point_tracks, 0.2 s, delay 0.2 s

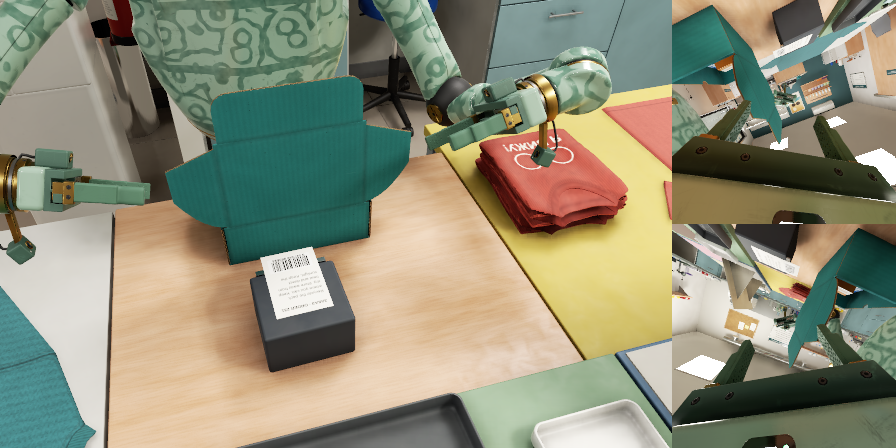R -246 -38 697, 96 6 26, -25 -12 96, 89. L 151 -115 774, -91 41 -7, 14 14 -98, 89. Base. Camera 656, -2 -73 -68
0: (29.3, 184.7, 0.666)
1: (132.2, 195.3, 0.645)
2: (139.9, 189.6, 0.749)
10: (522.3, 105.2, 0.783)
11: (459.3, 139.3, 0.720)
12: (432.8, 140.0, 0.827)
base: (0.000, 0.000, 0.000)

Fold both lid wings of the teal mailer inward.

0: (21.6, 188.3, 0.662)
1: (123.8, 200.3, 0.640)
2: (134.0, 193.5, 0.744)
10: (521.4, 111.8, 0.770)
11: (455.8, 146.4, 0.710)
12: (430.5, 145.9, 0.816)
base: (-0.007, -0.001, 0.012)
